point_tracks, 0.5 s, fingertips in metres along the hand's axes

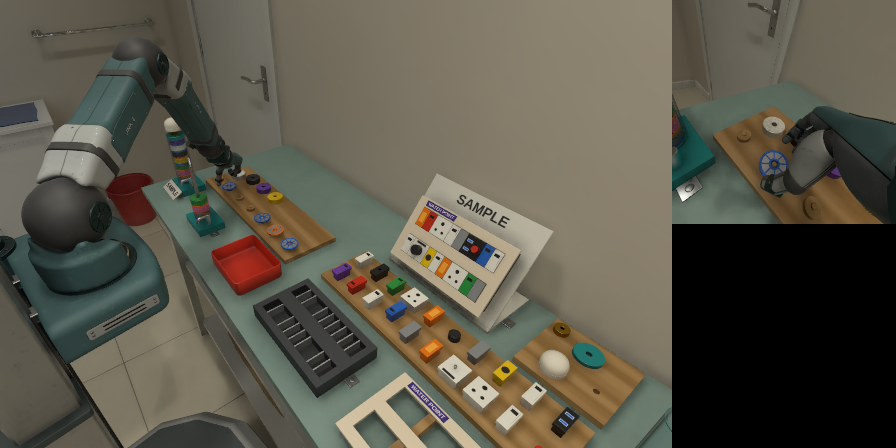R -366 -156 1355, -32 63 71, 56 -48 68, 38, tips 15 10 124, 15 83 125, 6 43 74. Base. Camera 718, -1 -81 -58
0: (231.3, 149.9, 1.270)
1: (220.1, 180.4, 1.335)
2: (232.9, 173.5, 1.375)
3 thumb: (0.015, 0.010, 0.124)
4 index: (0.015, 0.083, 0.125)
5 middle: (0.006, 0.043, 0.074)
base: (0.000, 0.000, 0.000)

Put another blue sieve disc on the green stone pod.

0: (232.0, 151.9, 1.276)
1: (220.9, 182.1, 1.342)
2: (233.6, 175.0, 1.381)
4 index: (0.015, 0.084, 0.125)
5 middle: (0.006, 0.044, 0.074)
